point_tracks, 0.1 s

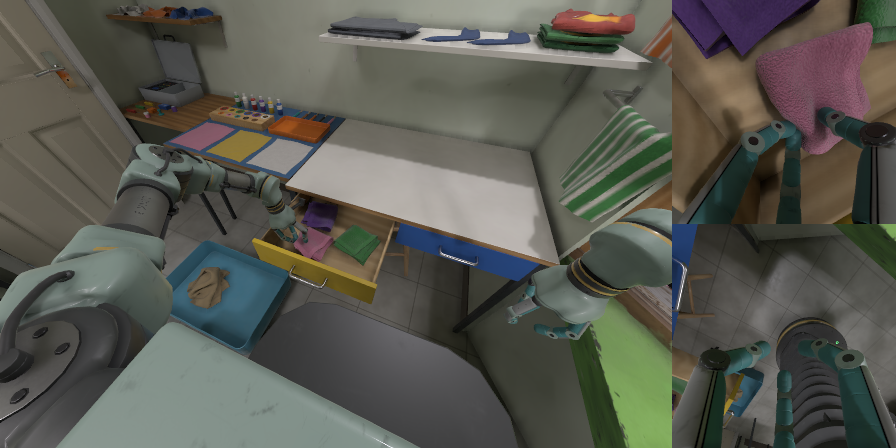R 384 186 452, 0 67 75, -38 69 -62, 37, tips 0 -26 147, 24 13 147, -23 14 147. L -159 54 837, 23 70 68, 93 6 -37, 32, tips 0 50 146, 5 9 146, -5 10 146. Base. Head 22 48. Camera 1322, 0 -67 -75
0: (572.2, 288.5, 0.363)
1: (523.4, 302.2, 0.470)
2: (527.4, 329.0, 0.434)
3: (0.000, -0.026, 0.147)
4: (0.024, 0.013, 0.147)
5: (-0.023, 0.014, 0.147)
10: (279.7, 214.2, 0.756)
11: (298.3, 238.2, 0.827)
12: (286.5, 237.0, 0.847)
13: (0.000, 0.050, 0.146)
14: (0.005, 0.009, 0.146)
15: (-0.005, 0.010, 0.146)
base: (0.000, 0.000, 0.000)
head: (0.383, 0.837)

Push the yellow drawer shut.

0: (572.1, 288.6, 0.363)
1: (523.3, 302.3, 0.470)
2: (527.4, 329.1, 0.434)
3: (0.000, -0.027, 0.146)
4: (0.023, 0.013, 0.147)
5: (-0.023, 0.013, 0.147)
10: (278.3, 210.8, 0.745)
11: (298.7, 235.7, 0.816)
12: (281.3, 233.4, 0.841)
13: (0.000, 0.050, 0.147)
14: (-0.025, 0.014, 0.125)
15: (0.025, 0.014, 0.125)
base: (0.000, 0.000, 0.001)
head: (0.381, 0.838)
